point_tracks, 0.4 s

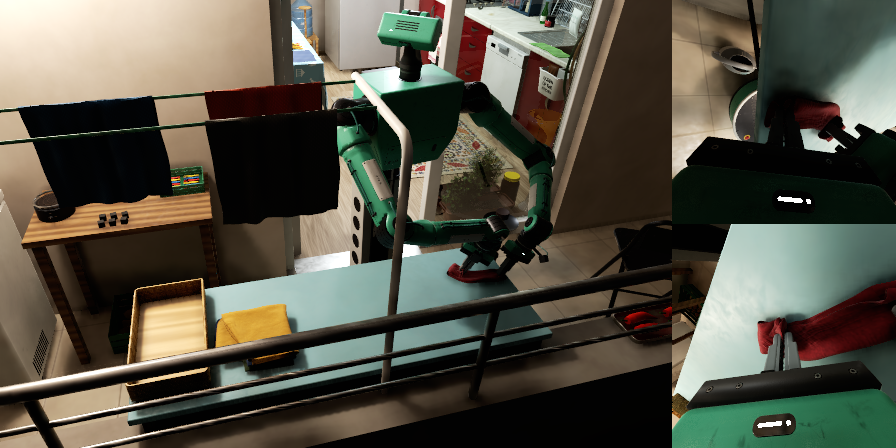R 463 160 1831, -34 69 64, 87 49 -6, 4. L 596 173 1827, -48 77 41, -84 -28 -46, 3. Base. Camera 2013, 1 -82 -58
0: (480.6, 245.4, 1.755)
1: (460.2, 265.7, 1.832)
2: (466.1, 269.0, 1.831)
10: (521.4, 245.9, 1.777)
11: (498.1, 270.4, 1.821)
12: (502.6, 271.9, 1.832)
base: (0.000, 0.000, 0.000)

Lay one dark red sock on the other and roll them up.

0: (480.6, 245.4, 1.755)
1: (458.5, 264.7, 1.833)
2: (467.8, 269.9, 1.830)
10: (521.3, 246.0, 1.777)
11: (498.4, 270.5, 1.822)
12: (502.2, 271.8, 1.831)
